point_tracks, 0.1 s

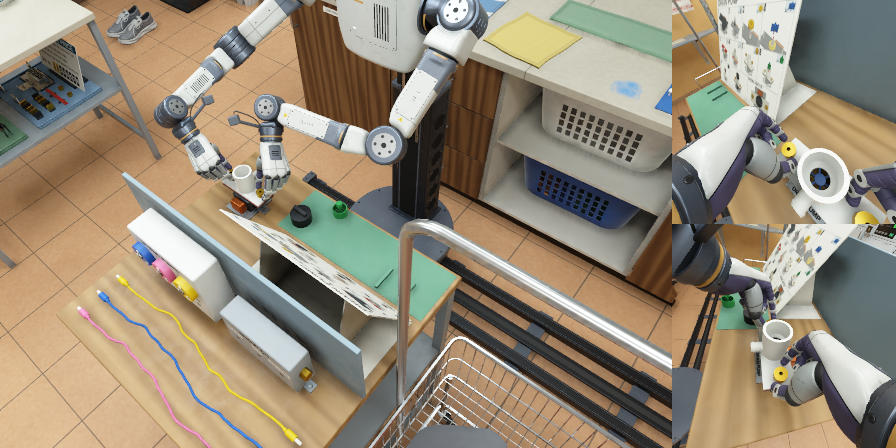R -297 -146 1481, 47 42 78, 34 73 -60, 18, tips 15 24 125, 15 70 125, 6 43 74, -10 40 66, -21 39 60. L -201 -89 1429, -31 71 63, -41 -70 58, 17, tips 15 -24 124, 15 -70 126, 6 -43 74, -10 -40 66, -21 -39 59. Base. Camera 1146, -8 -60 -79
0: (200.5, 148.2, 1.387)
1: (227.6, 166.4, 1.492)
2: (230.5, 175.3, 1.469)
3: (0.015, 0.024, 0.125)
4: (0.015, 0.070, 0.125)
5: (0.006, 0.043, 0.074)
6: (-0.010, 0.040, 0.066)
7: (-0.021, 0.039, 0.060)
10: (271.2, 155.1, 1.353)
11: (258.7, 185.6, 1.440)
12: (263.2, 194.8, 1.418)
13: (0.015, -0.024, 0.124)
14: (0.015, -0.070, 0.126)
15: (0.006, -0.043, 0.074)
16: (-0.010, -0.040, 0.066)
17: (-0.021, -0.039, 0.059)
base: (0.000, 0.000, 0.000)

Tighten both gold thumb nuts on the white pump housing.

0: (200.4, 148.7, 1.389)
1: (227.5, 166.8, 1.493)
2: (230.4, 175.7, 1.471)
3: (0.015, 0.025, 0.124)
4: (0.015, 0.069, 0.125)
10: (270.8, 155.4, 1.353)
11: (258.4, 185.8, 1.441)
12: (262.9, 195.0, 1.419)
14: (0.015, -0.069, 0.125)
16: (-0.010, -0.041, 0.066)
